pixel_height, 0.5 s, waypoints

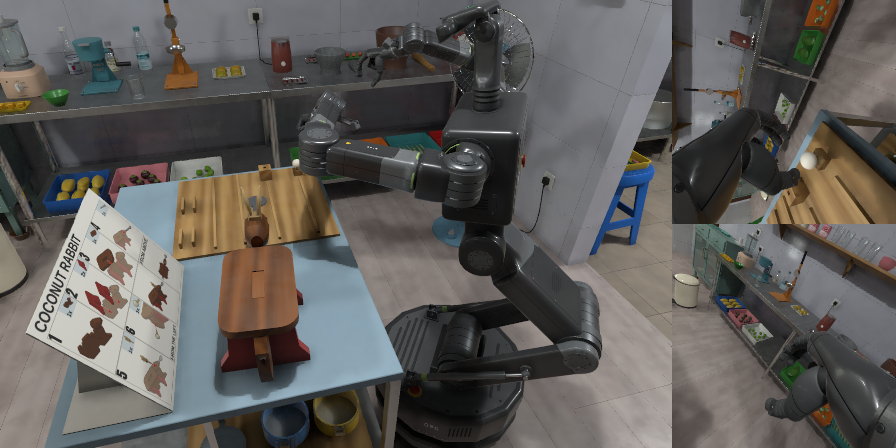R 101 507 1586, -33 94 8, -66 -29 70, 58, tips 15 10 124, 23 83 125, 7 83 125, -10 40 66, -22 39 59. L -110 657 1354, -50 87 -2, 3 0 -100, 43, tips 15 -18 124, 23 -76 125, 6 -76 125, -10 -40 66, -21 -39 60. Base. Camera 772, -1 59 81, 100 1 0

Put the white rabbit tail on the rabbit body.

R365077265500500500501t500500500i500500500m500499500r500500500l500500500 L297162054501501500499t500500500i500500500r500500500l501500499
